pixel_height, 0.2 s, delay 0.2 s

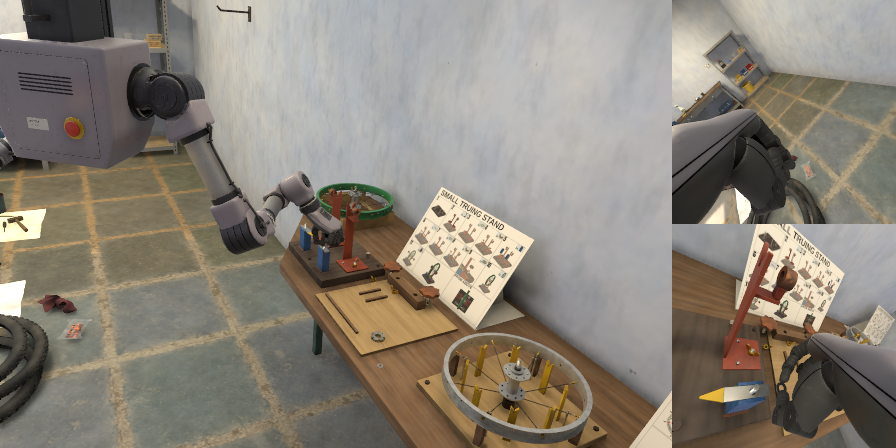R 17 743 1408, -3 100 1, 98 3 -18, 3, tips 16 33 108, 22 58 109, 5 44 65, -12 42 58, -28 40 52. L -887 588 1685, 0 100 0, 17 0 -99, 0, tips 21 -44 81, 20 -47 125, 5 -44 74, -11 -40 66, -27 -38 60. Base. Camera 871, 3 42 90, 100 -6 0

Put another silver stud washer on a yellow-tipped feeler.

R324241131500487500497t501504498i500496498m500500500r500500500l500500500 L065155282500500500500t500500500i500499500m500500500r500500500l500501500 B500500500
